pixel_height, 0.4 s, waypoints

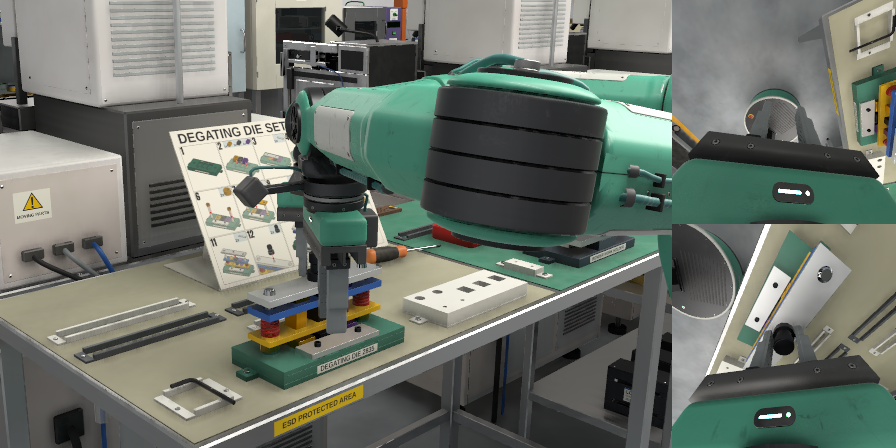R -22 391 1176, 0 100 0, -100 0 7, 31. L 0 342 869, 0 100 0, -20 0 98, 35. Base. Camera 522, 0 27 96, 100 -1 0

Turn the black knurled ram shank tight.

R317266131500555500469 L331312180 B500500500
